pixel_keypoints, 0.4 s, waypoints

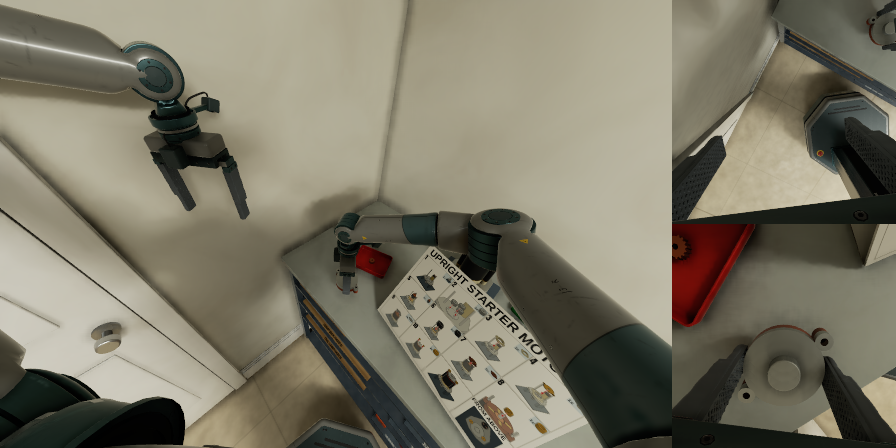R 39 202 803, 0 73 68, -8 68 -73, 78. L -273 -36 509, 0 74 68, 98 14 -16, 128. Base. Camera 1609, 0 -73 -68

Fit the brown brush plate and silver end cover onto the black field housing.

R549502481543526479545554487 L357402500409481500352469500 B500500500
